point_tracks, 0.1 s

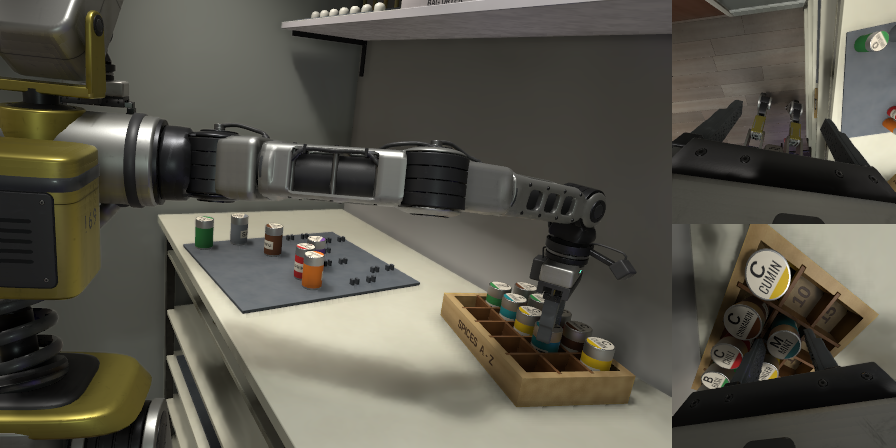R 351 171 852, -10 95 28, -56 18 -81, 55. L -473 -163 1029, -10 96 27, 99 6 16, 110. Base. Camera 444, 10 -96 -27
0: (564.6, 258.4, 0.819)
1: (553.1, 319.1, 0.883)
2: (542.8, 334.6, 0.822)
10: (95.2, 78.7, 0.996)
11: (131.1, 143.7, 1.040)
12: (61.9, 138.4, 1.019)
base: (0.000, 0.000, 0.000)

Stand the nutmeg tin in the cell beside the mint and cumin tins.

0: (562.8, 234.2, 0.815)
1: (551.6, 297.0, 0.878)
2: (541.3, 311.0, 0.818)
10: (95.0, 78.7, 0.996)
11: (131.0, 143.7, 1.040)
12: (61.7, 138.4, 1.019)
